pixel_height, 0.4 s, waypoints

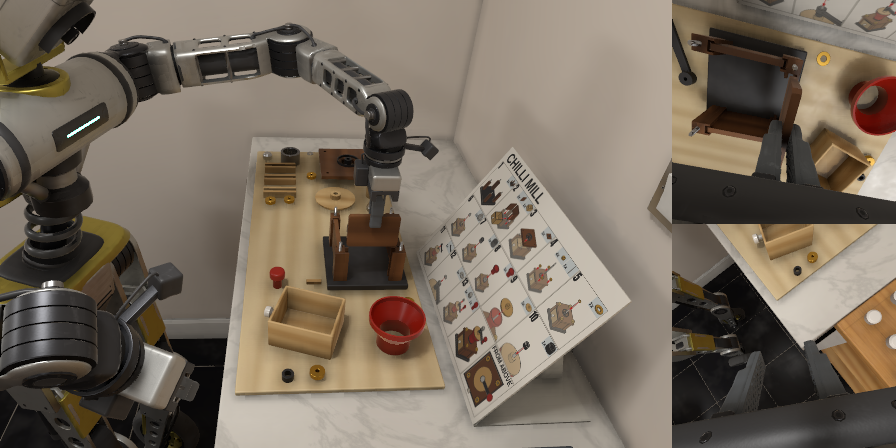R -158 486 361, 18 86 47, 93 0 -36, 42. L 102 536 766, -1 100 0, 8 0 -100, 7. Camera 706, 3 58 81, 100 -6 0

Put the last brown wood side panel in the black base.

R167381220 L372230140500499500493
